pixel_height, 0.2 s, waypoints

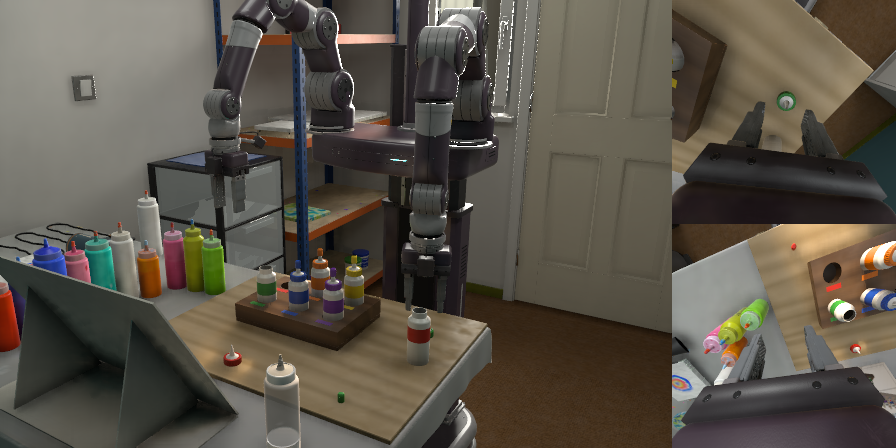R -245 360 1313, 1 100 1, 77 0 -64, 56. L 177 518 1113, 0 100 1, 98 0 -18, 52. Base. Camera 597, 0 30 95, 100 1 0

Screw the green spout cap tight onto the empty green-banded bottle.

R228204235500500500500 L425310064500497499500 B500500500
